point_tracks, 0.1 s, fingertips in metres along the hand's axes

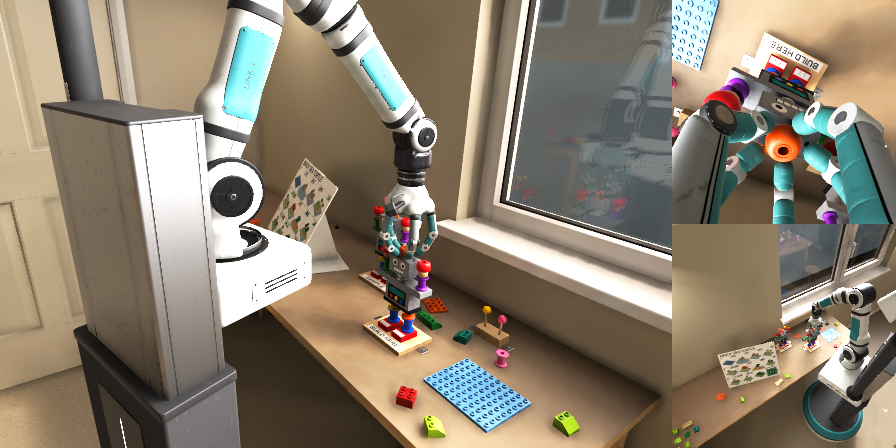R 155 54 992, -2 94 35, -10 -35 93, 36, tips 0 -26 146, 24 -8 146, 15 21 146, -15 21 147, -25 -8 147. Base. Camera 619, 1 -94 -35
0: (408.9, 195.4, 0.950)
1: (408.1, 252.4, 0.966)
2: (401.9, 242.4, 1.017)
3 thumb: (0.000, -0.026, 0.146)
4 index: (0.024, -0.008, 0.146)
5 middle: (0.015, 0.021, 0.146)
6 ring: (-0.015, 0.021, 0.147)
7 little: (-0.025, -0.008, 0.147)
base: (0.000, 0.000, 0.000)

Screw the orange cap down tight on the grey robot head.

0: (408.8, 195.7, 0.950)
1: (413.3, 252.1, 0.969)
2: (396.9, 243.4, 1.013)
6 ring: (-0.016, 0.022, 0.147)
7 little: (-0.024, -0.008, 0.146)
